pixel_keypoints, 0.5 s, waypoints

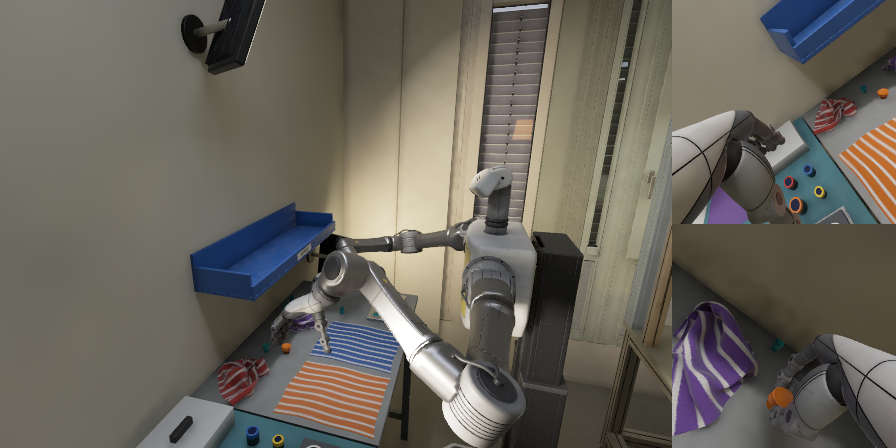R -65 325 1634, -6 95 30, -94 -15 29, 17, tips 16 35 133, 25 67 134, 6 69 135, -11 66 132. L -76 282 894, 1 96 28, 95 8 -32, 104, tips 9 10 133, 25 -112 135, 7 -113 135, -11 -113 131. Base. Camera 831, -1 -96 -28

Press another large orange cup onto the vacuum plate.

R508566499509603500504603497t500530487i497481493m500486495r500497500 L466606501492680501445667500 B500500500
